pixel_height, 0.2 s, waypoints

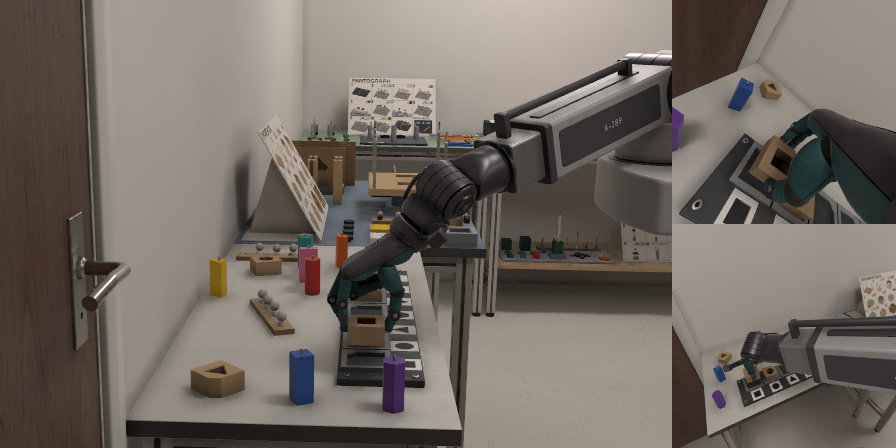R 49 427 1255, -1 100 1, -100 -1 3, 49, tips 15 13 122, 23 77 123, 6 77 123, -8 28 65, -17 30 56. Base. Camera 504, 0 22 98, 100 -2 0

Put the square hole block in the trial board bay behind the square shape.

R364331062499500499486t501521496i499489499m500489498r500500498l500500501 B500500500
